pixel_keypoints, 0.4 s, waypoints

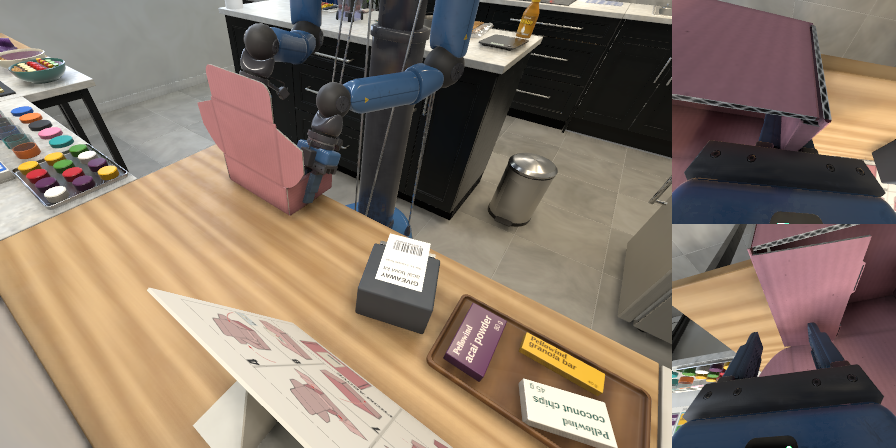R -239 -220 809, -31 88 36, 76 45 -46, 65. L -74 -67 761, -31 89 34, 77 44 -46, 14. Base. Camera 1293, 2 -74 -68

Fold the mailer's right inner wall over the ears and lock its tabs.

R421313518402377507418391518 L483387505472462505464456501 B500500500
